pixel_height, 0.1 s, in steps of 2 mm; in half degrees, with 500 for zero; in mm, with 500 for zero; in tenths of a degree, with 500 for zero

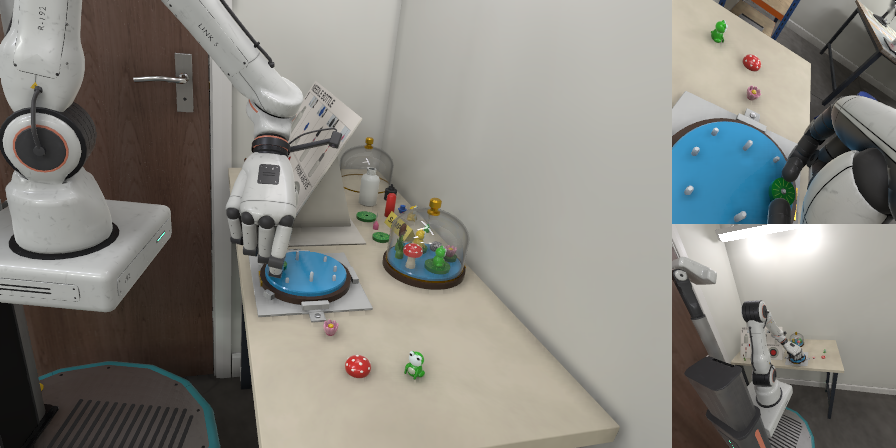R -63 424 720, 2 100 -1, 3 -1 -100, 11, tips 24 43 155, 25 87 156, 9 64 89, -14 60 80, -31 60 72. Base. Camera 1233, 4 42 91, 100 -9 0

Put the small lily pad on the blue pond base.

R275270402500500500489t501507498i501492497m500500500r500500500l501500500 B500500500
